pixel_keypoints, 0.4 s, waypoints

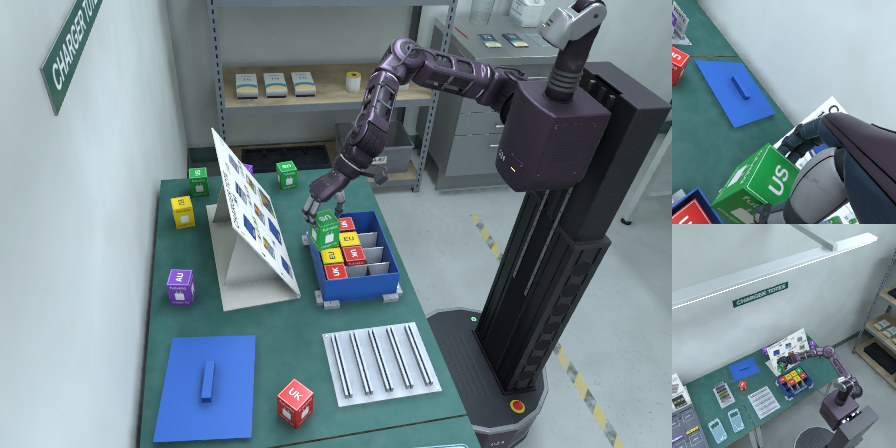R -26 -13 1173, -9 77 63, -88 24 -41, 46, tips 12 9 104, 20 67 105, 5 68 105, -8 36 47, -18 35 43. Base. Camera 998, 6 -76 -65

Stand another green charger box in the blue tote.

R533468554536526545516528559t502525495i499487498m499487497r500500500l500500500
